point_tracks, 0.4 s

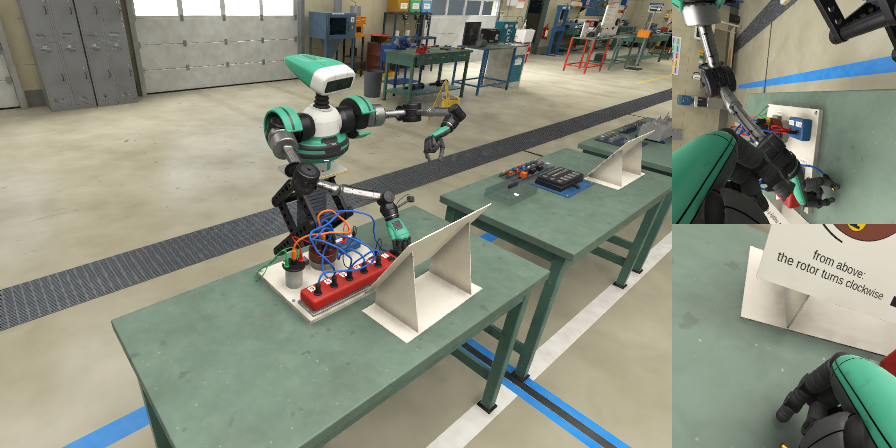R 271 106 1696, 14 83 54, 35 47 -81, 17, tips 15 24 125, 15 69 126, 7 44 70, -10 42 63, -21 40 56. L 419 -279 1804, 3 100 -10, 99 -2 11, 16, tips 15 -25 124, 15 -69 125, 6 -43 74, -10 -40 66, -21 -39 59. Base. Camera 917, 4 -88 -48
0: (401.3, 224.7, 1.631)
1: (400.8, 247.3, 1.711)
2: (405.2, 252.1, 1.681)
3: (0.015, 0.024, 0.125)
4: (0.015, 0.069, 0.126)
5: (0.007, 0.044, 0.070)
6: (-0.010, 0.042, 0.063)
7: (-0.021, 0.040, 0.056)
10: (432.2, 129.9, 1.816)
11: (437.6, 157.4, 1.806)
12: (429.4, 157.4, 1.802)
13: (0.015, -0.025, 0.124)
14: (0.015, -0.069, 0.125)
15: (0.006, -0.043, 0.074)
16: (-0.010, -0.040, 0.066)
17: (-0.021, -0.039, 0.059)
base: (0.000, 0.000, 0.000)

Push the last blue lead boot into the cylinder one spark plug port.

0: (397.4, 226.3, 1.625)
1: (400.1, 247.0, 1.709)
2: (404.8, 251.6, 1.681)
3: (0.015, 0.025, 0.125)
4: (0.015, 0.068, 0.126)
5: (0.007, 0.043, 0.074)
6: (-0.010, 0.041, 0.065)
7: (-0.022, 0.039, 0.059)
10: (432.1, 129.9, 1.816)
11: (437.5, 157.4, 1.806)
12: (429.4, 157.4, 1.802)
14: (0.015, -0.068, 0.125)
15: (0.006, -0.044, 0.074)
17: (-0.021, -0.040, 0.059)
